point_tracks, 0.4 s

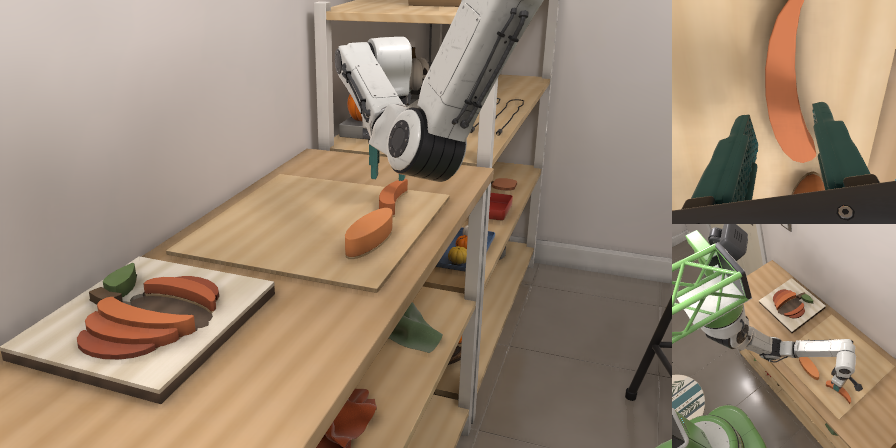R 104 -102 1407, 2 92 39, 98 7 -21, 44. Base. Camera 540, -2 -92 -39
0: (388.0, 111.8, 1.361)
1: (371.5, 170.5, 1.414)
2: (403.4, 172.2, 1.401)
base: (0.000, 0.000, 0.000)

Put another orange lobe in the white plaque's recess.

0: (387.7, 115.6, 1.365)
1: (371.3, 173.8, 1.419)
2: (403.1, 175.6, 1.405)
